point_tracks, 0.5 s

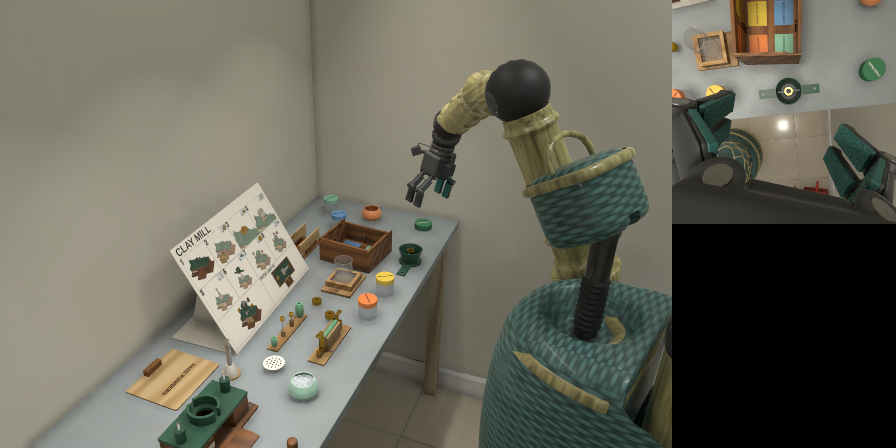R 259 -71 1710, -18 84 51, 74 -23 63, 112. Camera 956, -2 -89 -46
0: (437.6, 160.2, 1.648)
1: (410.9, 202.7, 1.668)
2: (440.9, 193.3, 1.751)

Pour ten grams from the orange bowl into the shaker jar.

0: (410.2, 163.4, 1.706)
1: (369.6, 188.7, 1.739)
2: (405.1, 196.9, 1.809)
